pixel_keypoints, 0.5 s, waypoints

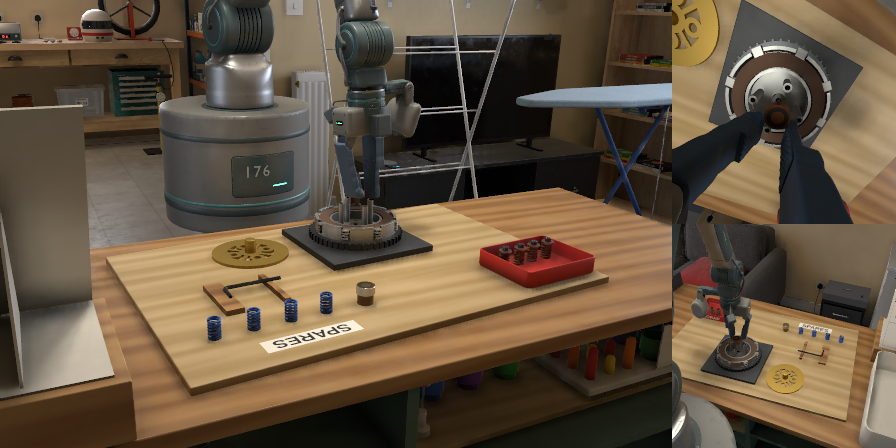R 59 -59 1177, 5 96 27, 79 -20 58, 24. Base. Camera 431, 1 -95 -32

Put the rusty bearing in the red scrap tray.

R622363480628470452645465448 B500500500
